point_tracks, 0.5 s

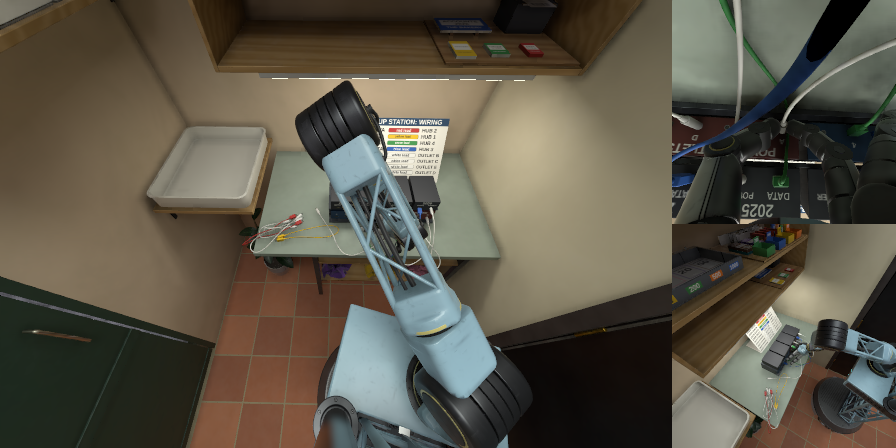R 234 -12 1031, -1 -16 99, -100 2 -1, 6, tips 0 -17 175, 30 124 158, 0 12 177, -30 126 156. Base. Camera 898, 0 -55 -83
0: (396.1, 224.8, 0.913)
1: (391.6, 220.1, 1.032)
2: (385.7, 220.2, 1.031)
3: (0.000, -0.017, 0.175)
4: (0.030, 0.124, 0.158)
5: (0.000, 0.012, 0.177)
6: (-0.030, 0.126, 0.156)
base: (0.000, 0.000, 0.000)

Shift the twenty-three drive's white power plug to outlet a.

0: (396.5, 225.4, 0.906)
1: (394.8, 220.6, 1.024)
2: (383.2, 220.8, 1.024)
3: (0.000, -0.027, 0.177)
4: (0.030, 0.125, 0.156)
5: (0.000, 0.025, 0.178)
6: (-0.030, 0.125, 0.157)
